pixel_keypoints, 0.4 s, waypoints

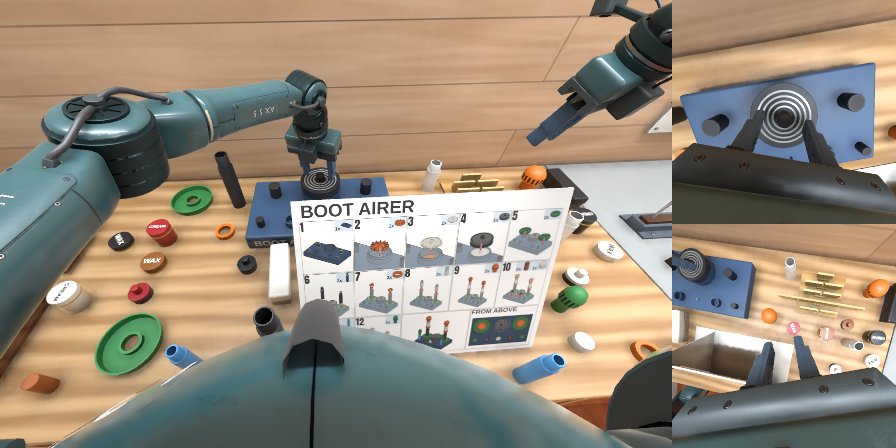R 328 -142 415, -16 38 91, 89 -34 30, 28. L -41 -127 648, 6 49 87, 95 25 -21, 54. Base. Head -3 49. Camera 529, 0 -65 -76

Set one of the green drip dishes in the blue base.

R799257499 L408428344447480379414467385 B500500500 E500500
